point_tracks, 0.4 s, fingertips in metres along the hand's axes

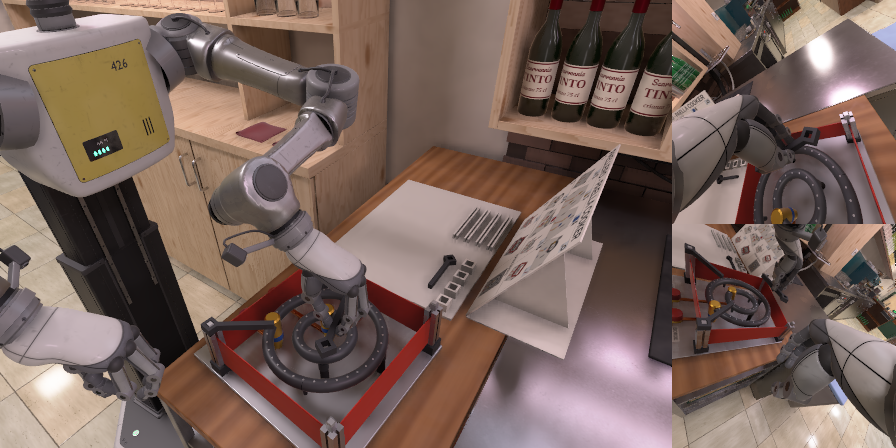R -268 205 524, 5 82 57, 100 -6 0, 32, tips 15 27 134, 26 76 135, 7 75 135, -11 43 71. L -1 148 624, 4 82 57, -95 -15 27, 5, tips 17 -39 134, 26 -60 135, 7 -60 135, -11 -47 60. Base. Camera 676, -5 -82 -58
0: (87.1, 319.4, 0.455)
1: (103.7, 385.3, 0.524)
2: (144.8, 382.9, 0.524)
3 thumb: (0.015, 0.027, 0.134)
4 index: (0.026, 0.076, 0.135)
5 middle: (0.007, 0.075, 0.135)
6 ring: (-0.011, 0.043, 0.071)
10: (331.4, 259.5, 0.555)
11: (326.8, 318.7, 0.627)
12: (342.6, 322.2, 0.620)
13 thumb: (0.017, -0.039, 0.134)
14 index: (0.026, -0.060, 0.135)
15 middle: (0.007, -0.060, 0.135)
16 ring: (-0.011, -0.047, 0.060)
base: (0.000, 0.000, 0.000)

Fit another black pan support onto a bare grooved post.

0: (86.3, 319.8, 0.455)
1: (103.0, 385.6, 0.524)
2: (144.4, 383.1, 0.524)
3 thumb: (0.014, 0.026, 0.134)
4 index: (0.026, 0.076, 0.136)
5 middle: (0.007, 0.076, 0.136)
6 ring: (-0.011, 0.044, 0.071)
10: (319.1, 313.8, 0.502)
11: (318.1, 374.5, 0.570)
12: (332.5, 373.2, 0.571)
13 thumb: (0.015, -0.052, 0.129)
14 index: (0.024, -0.054, 0.133)
15 middle: (0.006, -0.054, 0.133)
